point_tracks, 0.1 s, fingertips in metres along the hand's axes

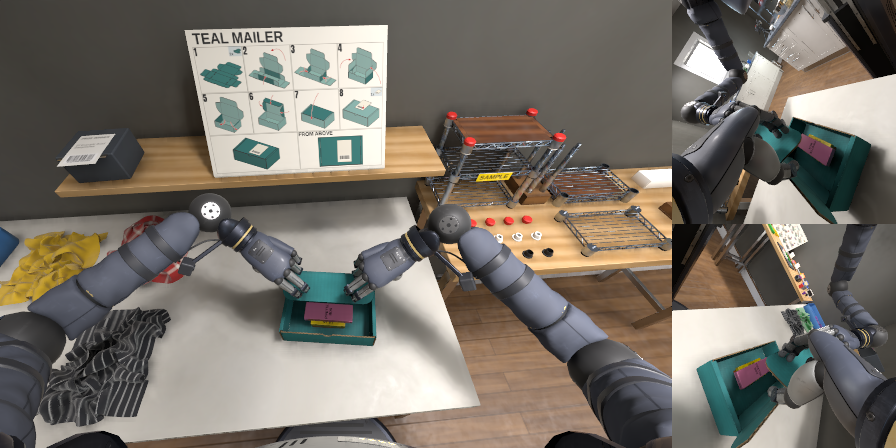R 66 139 590, -30 50 81, -83 28 -48, 50, tips 16 15 125, 24 80 126, 6 81 125, -10 40 65, -21 40 58. L -102 131 597, 33 53 78, -76 -35 55, 47, tips 16 -18 124, 23 -79 125, 6 -80 125, -10 -40 63, -21 -39 57. Base. Head 0 50. Camera 736, 0 -64 -77
0: (390.8, 266.0, 0.493)
1: (377.2, 280.2, 0.607)
2: (352.2, 292.8, 0.574)
3 thumb: (0.016, 0.015, 0.125)
4 index: (0.024, 0.080, 0.126)
5 middle: (0.006, 0.081, 0.125)
6 ring: (-0.010, 0.040, 0.065)
7 little: (-0.021, 0.040, 0.058)
10: (259.6, 259.0, 0.503)
11: (279.4, 275.0, 0.615)
12: (299.4, 289.3, 0.578)
13 thumb: (0.016, -0.018, 0.124)
14 index: (0.023, -0.079, 0.125)
15 middle: (0.006, -0.080, 0.125)
16 ring: (-0.010, -0.040, 0.063)
17 little: (-0.021, -0.039, 0.057)
base: (0.000, 0.000, 0.000)
head: (0.000, 0.880)

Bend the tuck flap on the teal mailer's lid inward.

0: (385.6, 271.0, 0.491)
1: (377.5, 281.1, 0.608)
2: (350.9, 295.8, 0.578)
3 thumb: (0.014, 0.012, 0.124)
4 index: (0.024, 0.079, 0.126)
5 middle: (0.006, 0.080, 0.125)
6 ring: (-0.010, 0.041, 0.066)
7 little: (-0.021, 0.039, 0.059)
10: (264.5, 264.5, 0.500)
11: (279.0, 276.0, 0.617)
12: (301.0, 292.6, 0.584)
13 thumb: (0.015, -0.014, 0.125)
14 index: (0.024, -0.079, 0.125)
15 middle: (0.006, -0.081, 0.125)
16 ring: (-0.010, -0.040, 0.065)
17 little: (-0.021, -0.039, 0.059)
head: (-0.002, 0.878)
